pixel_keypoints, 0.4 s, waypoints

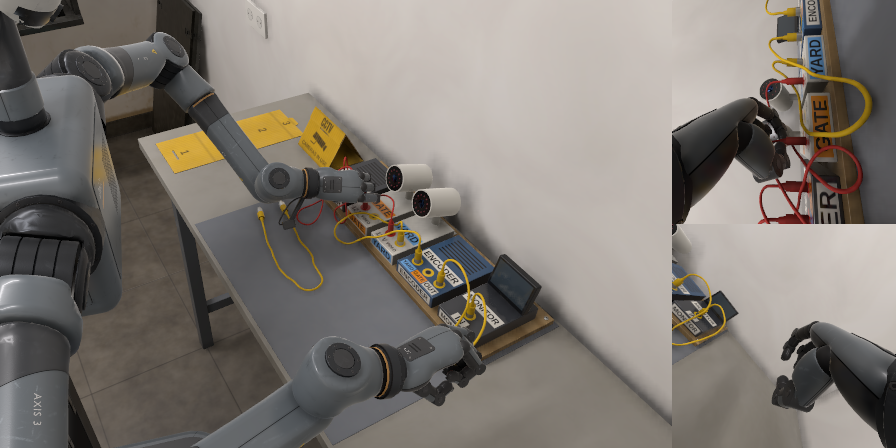R 169 210 858, 58 60 55, 68 -73 9, 13, tips 17 26 108, 26 66 109, 6 44 75, -13 40 67. L 70 -69 1388, 56 -3 83, -83 -5 56, 0, tips 17 -42 105, 25 -55 108, 6 -45 64, -14 -43 56. Base. Camera 927, 1 -76 -65

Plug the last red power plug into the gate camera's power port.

R579660502615742502632712502t500500500i500501500m500500500r500500501 L501457509526457509534457509t503489495i499515492r500500500 B500500500
